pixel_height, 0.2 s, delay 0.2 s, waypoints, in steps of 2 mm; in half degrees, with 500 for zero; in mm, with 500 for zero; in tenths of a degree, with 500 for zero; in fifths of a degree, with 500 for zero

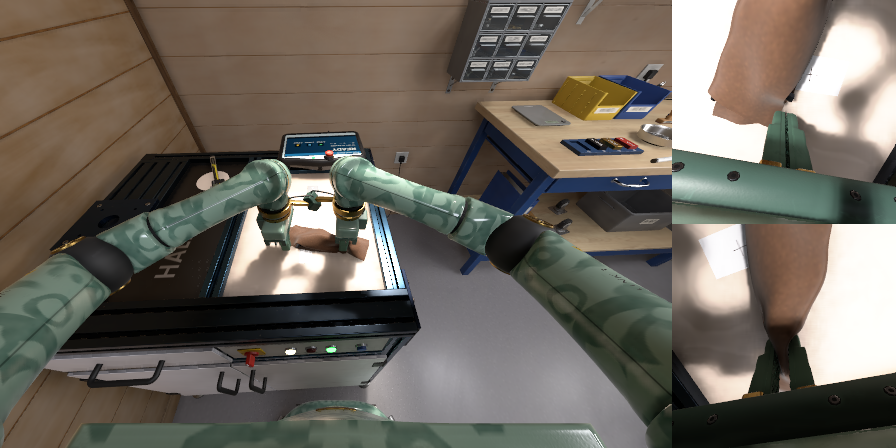R 19 468 343, -6 100 0, 3 0 100, 11. L -130 473 343, 0 100 1, -3 1 -100, 1. Base. Head 0 49. Camera 1388, 0 75 66, 100 0 0

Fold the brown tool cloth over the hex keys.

R342243460500500500497 L283248456499500500499 B500500500 E500500
